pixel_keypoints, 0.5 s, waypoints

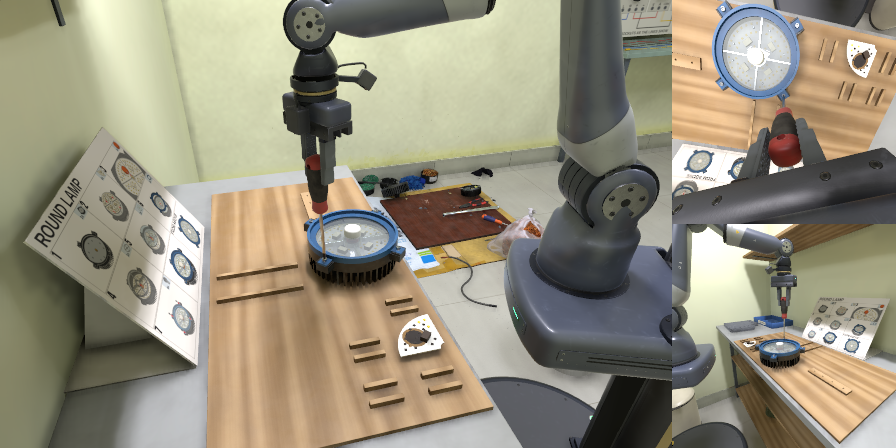R -27 -83 704, 3 85 52, 65 38 -66, 31. Camera 545, -2 -85 -52

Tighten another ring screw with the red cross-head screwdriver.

R478312507487415505476430507
